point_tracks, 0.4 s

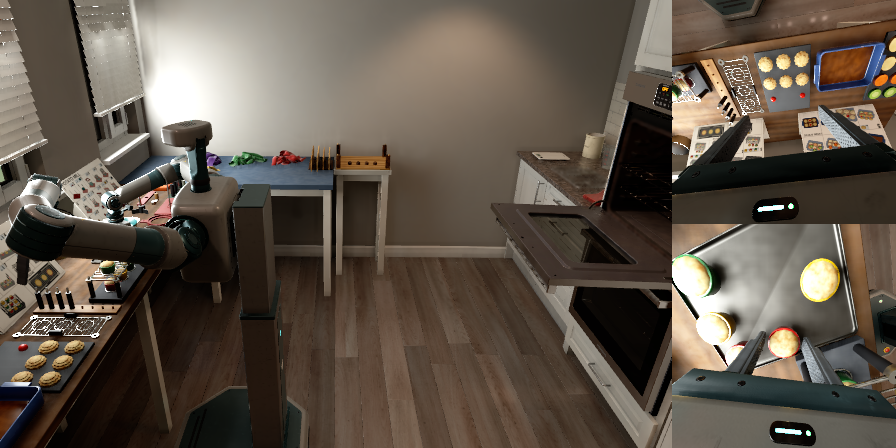R -951 137 2144, -1 91 42, 87 21 -45, 68. L -866 126 1386, -33 85 40, 1 42 -91, 126. Base. Camera 1057, 1 -91 -42
0: (117.3, 229.3, 2.094)
1: (115.8, 251.2, 2.164)
2: (128.9, 256.0, 2.124)
10: (38.9, 231.5, 1.338)
11: (20.3, 280.1, 1.319)
12: (48.7, 254.5, 1.452)
base: (0.000, 0.000, 0.000)

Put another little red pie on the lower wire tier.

0: (117.1, 228.5, 2.092)
1: (116.8, 250.8, 2.159)
2: (127.5, 254.7, 2.126)
10: (38.9, 231.5, 1.338)
11: (20.3, 280.2, 1.319)
12: (48.7, 254.5, 1.452)
base: (0.000, 0.000, 0.001)
